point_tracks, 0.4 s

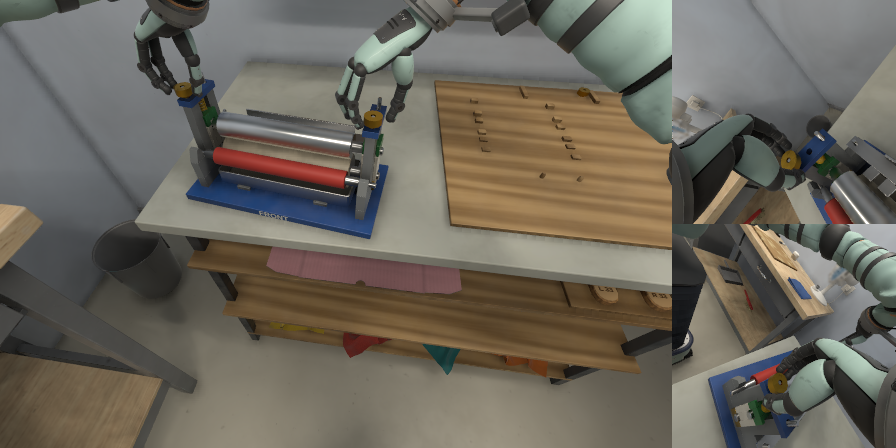R 50 -139 397, 1 63 78, -98 17 -12, 30, tips 13 18 104, 18 61 105, 3 61 105. L -222 -200 444, -1 60 80, 95 25 -17, 30, tips 13 -18 105, 18 -61 105, 3 -61 105. Base. Head 0 34. Camera 401, 0 -62 -78
0: (384.0, 5.6, 0.304)
1: (392.3, 112.9, 0.400)
2: (354.6, 117.8, 0.394)
3: (0.013, 0.018, 0.104)
4: (0.018, 0.061, 0.105)
5: (0.003, 0.061, 0.105)
10: (140.3, -17.4, 0.348)
11: (196.5, 87.5, 0.440)
12: (166.5, 81.4, 0.448)
13: (0.013, -0.018, 0.105)
14: (0.018, -0.061, 0.105)
15: (0.003, -0.061, 0.105)
base: (0.000, 0.000, 0.000)
head: (0.000, 0.601)

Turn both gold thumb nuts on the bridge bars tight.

0: (382.6, 5.5, 0.304)
1: (390.0, 113.3, 0.399)
2: (356.8, 117.5, 0.395)
3: (0.013, 0.024, 0.104)
4: (0.018, 0.057, 0.105)
5: (0.003, 0.056, 0.105)
10: (140.4, -17.9, 0.347)
11: (194.6, 87.0, 0.439)
12: (168.7, 81.5, 0.447)
13: (0.013, -0.023, 0.105)
14: (0.018, -0.056, 0.105)
15: (0.003, -0.057, 0.105)
